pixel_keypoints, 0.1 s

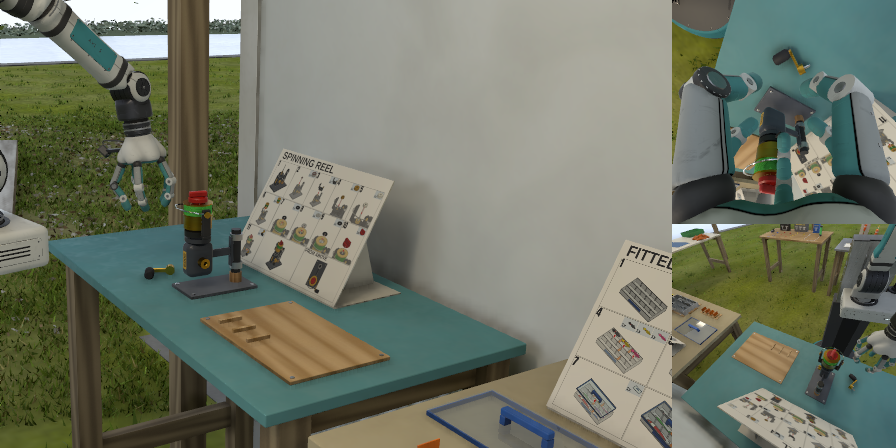R -417 -53 1973, 12 97 23, 96 -17 23, 68, tips 0 -49 147, 39 -13 147, 22 31 147, -22 31 147, -39 -13 147. Camera 655, 4 -96 -26

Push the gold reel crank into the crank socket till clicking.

R301406502297488501328476509t500511500i494502500m497496500r502496500l506502500
